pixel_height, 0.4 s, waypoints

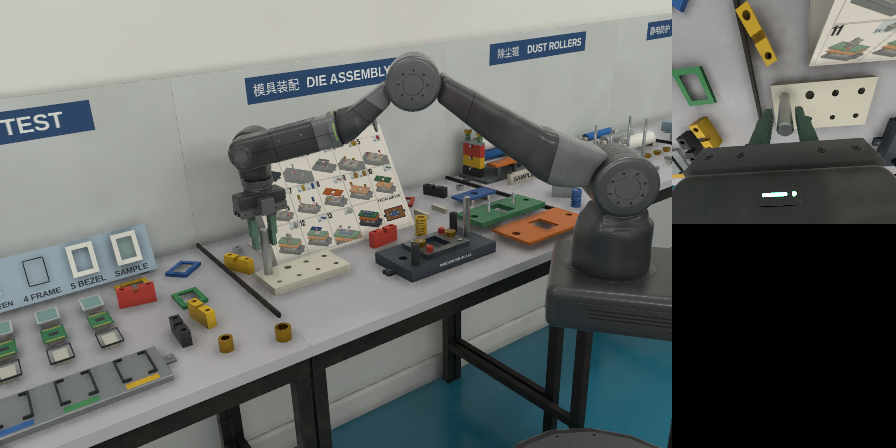R -198 500 1239, 0 100 0, 85 0 53, 32. Base. Camera 600, -2 35 94, 100 7 0

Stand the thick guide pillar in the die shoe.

R266254067500500500500 B500500500
